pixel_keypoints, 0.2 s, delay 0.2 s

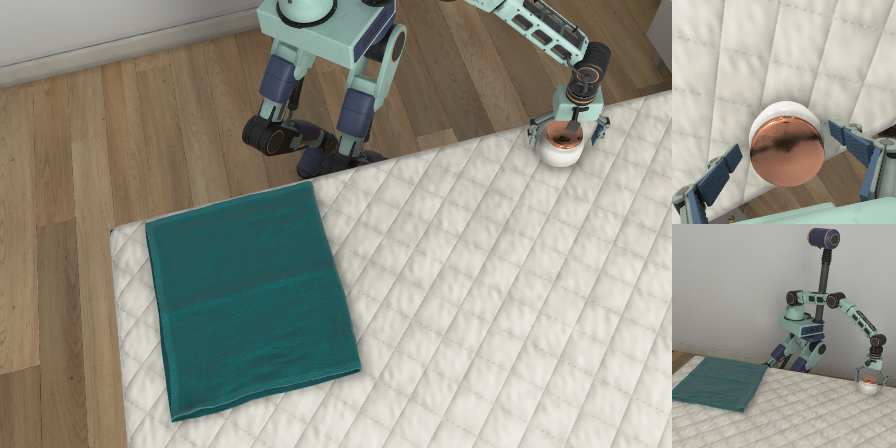R 553 -200 1644, 8 48 88, -100 -1 10, 136. Camera 2039, -8 -48 -88

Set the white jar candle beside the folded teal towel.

R735331500748376501700377499
